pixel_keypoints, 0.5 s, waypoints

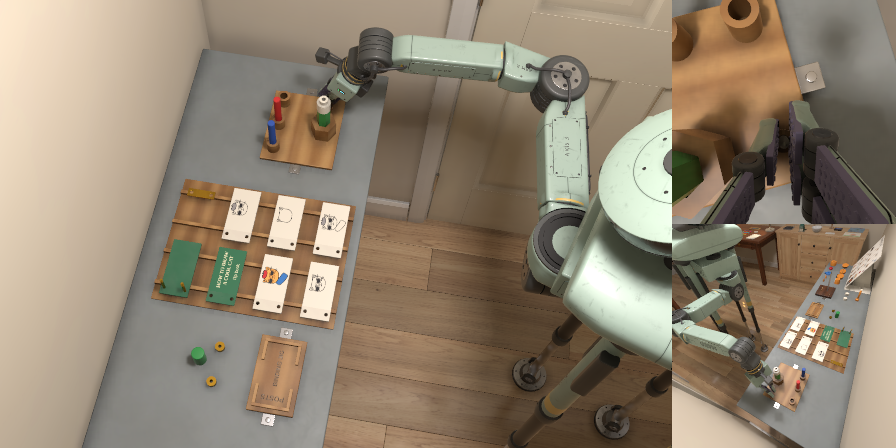R -17 -277 1849, -38 24 89, 43 -81 40, 7. Base. Camera 1579, 2 -44 -90

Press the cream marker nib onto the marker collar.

R514244450489285454493274452 B500500500
